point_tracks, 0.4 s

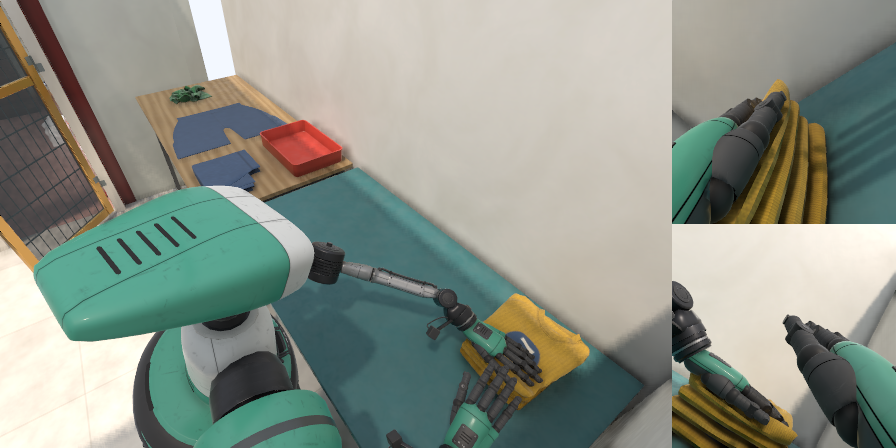R 302 382 770, 54 -1 84, 40 -88 -27, 30, tips 55 104 74, 27 144 97, 4 153 102, -18 144 98, -40 124 84. L 407 378 919, 33 87 36, -65 -7 75, 28, tips 56 -104 75, 27 -142 99, 4 -152 104, -17 -143 99, -40 -122 86. Base. Camera 1717, -2 -75 -66
0: (461.2, 427.4, 0.669)
1: (469.2, 408.5, 0.777)
2: (480.7, 391.4, 0.764)
3: (0.055, 0.104, 0.074)
4: (0.027, 0.144, 0.097)
5: (0.004, 0.153, 0.102)
6: (-0.018, 0.144, 0.098)
7: (-0.040, 0.124, 0.084)
10: (484.8, 334.5, 0.876)
11: (484.0, 366.5, 0.937)
12: (502.4, 373.5, 0.901)
13: (0.056, -0.104, 0.075)
14: (0.027, -0.142, 0.099)
15: (0.004, -0.152, 0.104)
16: (-0.017, -0.143, 0.099)
17: (-0.040, -0.122, 0.086)
base: (0.000, 0.000, 0.000)

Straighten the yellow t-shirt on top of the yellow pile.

0: (461.4, 427.4, 0.670)
1: (469.3, 408.5, 0.777)
2: (480.8, 391.4, 0.764)
7: (-0.041, 0.125, 0.083)
10: (490.2, 328.2, 0.852)
11: (486.1, 360.0, 0.918)
12: (504.6, 367.3, 0.885)
14: (0.027, -0.141, 0.100)
15: (0.005, -0.150, 0.105)
16: (-0.017, -0.142, 0.100)
17: (-0.040, -0.123, 0.086)
base: (0.000, 0.000, -0.001)
